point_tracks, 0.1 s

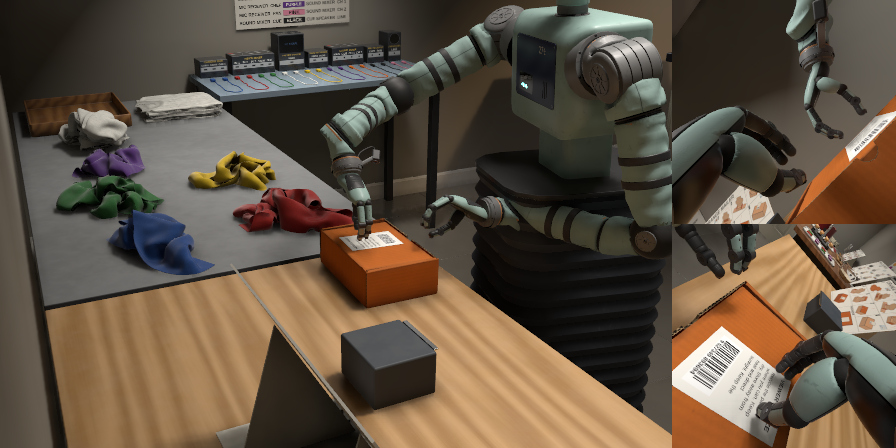R 50 11 1550, 1 93 37, 26 35 -90, 38, tips 13 15 105, 18 64 105, 3 67 107. L 190 8 1521, -77 63 -11, 53 72 45, 16, tips 13 -25 105, 18 -53 105, 3 -53 105. Base. Camera 686, -2 -93 -37
0: (359.3, 172.7, 1.506)
1: (355.4, 223.3, 1.576)
2: (363.4, 233.4, 1.524)
3: (0.013, 0.015, 0.105)
4: (0.018, 0.064, 0.105)
5: (0.003, 0.067, 0.107)
10: (473.3, 189.7, 1.534)
11: (433.1, 233.1, 1.529)
12: (424.8, 220.5, 1.513)
13: (0.013, -0.025, 0.105)
14: (0.018, -0.053, 0.105)
15: (0.003, -0.053, 0.105)
base: (0.000, 0.000, 0.000)

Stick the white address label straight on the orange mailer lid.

0: (367.7, 168.3, 1.511)
1: (363.7, 218.9, 1.580)
2: (371.8, 228.6, 1.529)
3: (0.012, 0.016, 0.104)
4: (0.018, 0.064, 0.106)
5: (0.003, 0.065, 0.106)
10: (477.7, 196.5, 1.499)
11: (436.6, 240.9, 1.493)
12: (428.2, 228.0, 1.477)
13: (0.012, -0.024, 0.105)
